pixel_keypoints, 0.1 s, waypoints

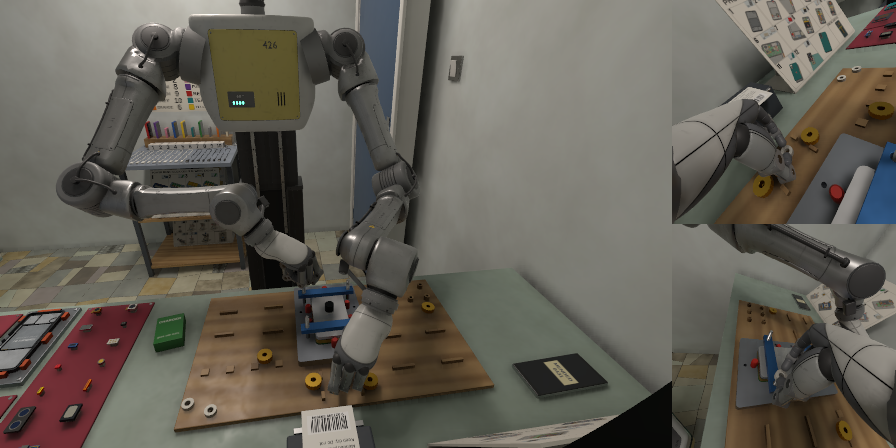R -77 133 756, 11 80 59, 93 12 -34, 3, tips 17 37 122, 19 66 124, 7 48 71, -11 46 63. L 8 280 592, -20 87 45, 36 -36 86, 3, tips 18 -38 123, 18 -66 123, 7 -48 72, -11 -45 64. Base. Camera 544, 1 -89 -45

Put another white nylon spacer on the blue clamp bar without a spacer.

R456525501462584499469586502t499505499i501495498m500500500r500500500 L527607534514674533509682544t500494498i501506498m500500498r500499498 B501500500
